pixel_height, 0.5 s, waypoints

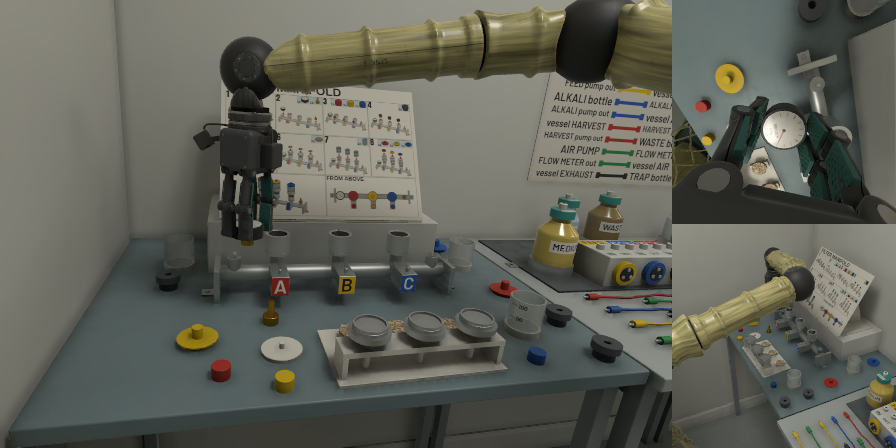R -124 209 651, 0 100 -1, 36 1 93, 48. Camera 362, 2 29 96, 100 -8 0

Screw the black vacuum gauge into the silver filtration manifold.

R233225128501504500494
